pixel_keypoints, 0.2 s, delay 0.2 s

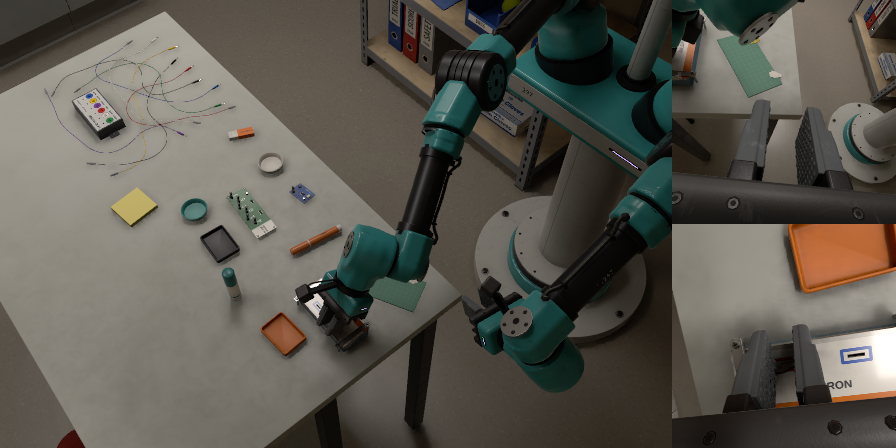R -11 192 1381, -36 76 53, -61 -63 48, 17. L 244 136 1234, -41 -35 84, 86 -45 24, 24. Camera 1280, -5 -58 -82

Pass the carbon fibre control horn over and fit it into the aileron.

R517581501501660499486634504 L683666500
